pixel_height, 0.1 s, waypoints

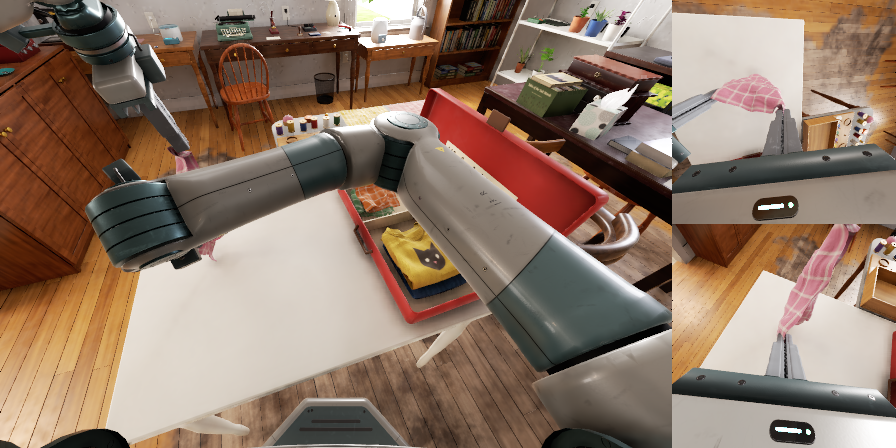R -275 387 297, -35 78 51, 83 0 56, 2. L -294 252 430, -2 96 29, -39 -27 88, 1. Base. Head 0 48. Camera 585, 0 75 67, 100 0 0

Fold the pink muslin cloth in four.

R201238212490506494498 L192141325493457491499 B500500500 E499500
